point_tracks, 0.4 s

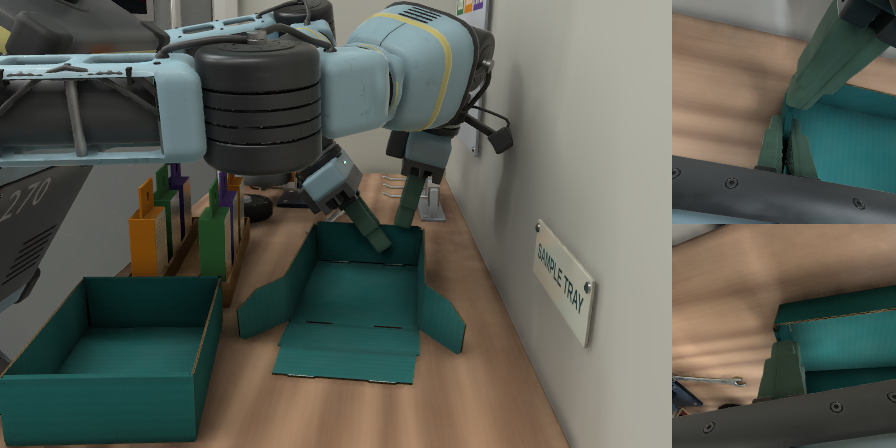R 86 -10 840, -22 87 44, -13 42 -90, 0. L 57 20 857, 61 78 14, -12 27 -96, 6. Base. Camera 1124, 2 -96 -27
0: (430.8, 126.4, 0.787)
1: (403.8, 212.2, 0.849)
2: (403.3, 218.8, 0.831)
10: (322.0, 164.5, 0.840)
11: (378.7, 241.4, 0.845)
12: (379.8, 235.6, 0.869)
base: (0.000, 0.000, 0.000)

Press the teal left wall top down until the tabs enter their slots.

0: (430.3, 149.5, 0.794)
1: (403.1, 233.3, 0.855)
2: (402.5, 240.2, 0.836)
10: (322.6, 165.9, 0.840)
11: (378.7, 243.3, 0.844)
12: (379.9, 237.4, 0.869)
